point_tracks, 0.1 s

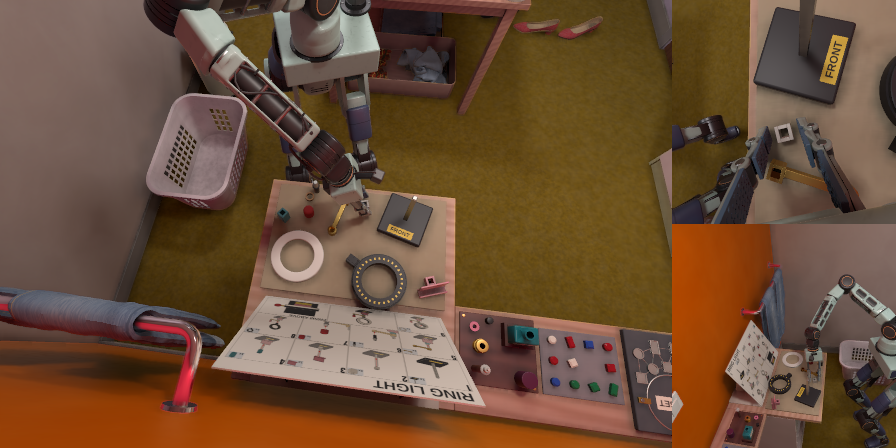R 74 -57 904, 36 28 89, 12 93 -34, 40. Base. Camera 1648, -2 -35 -94
0: (348.4, 184.2, 0.797)
1: (361.1, 191.5, 0.914)
2: (364.5, 211.8, 0.894)
base: (0.000, 0.000, 0.000)

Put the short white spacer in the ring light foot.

0: (349.1, 184.6, 0.800)
1: (361.4, 192.1, 0.917)
2: (364.7, 212.3, 0.896)
